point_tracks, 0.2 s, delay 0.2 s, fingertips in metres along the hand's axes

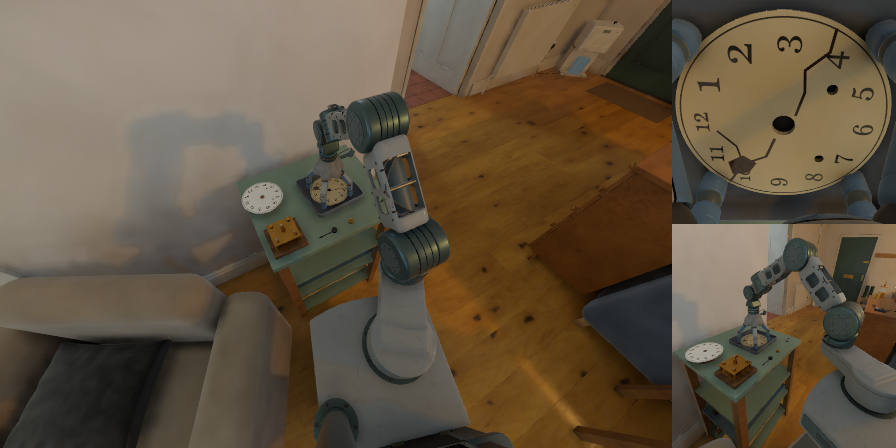R -26 -138 928, 0 56 83, -23 81 -54, 146, tips 0 -82 158, 82 0 158, 0 82 158, -83 0 158. Base. Camera 713, 0 -56 -83
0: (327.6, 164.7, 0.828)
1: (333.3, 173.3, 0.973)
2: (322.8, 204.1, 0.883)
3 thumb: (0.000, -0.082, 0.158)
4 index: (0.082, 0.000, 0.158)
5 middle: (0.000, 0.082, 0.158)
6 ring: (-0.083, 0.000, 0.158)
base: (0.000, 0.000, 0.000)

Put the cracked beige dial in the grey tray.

0: (327.6, 164.9, 0.829)
1: (333.7, 172.3, 0.978)
2: (322.2, 205.8, 0.880)
3 thumb: (0.000, -0.095, 0.157)
4 index: (0.096, 0.000, 0.157)
5 middle: (0.000, 0.096, 0.157)
6 ring: (-0.095, 0.000, 0.157)
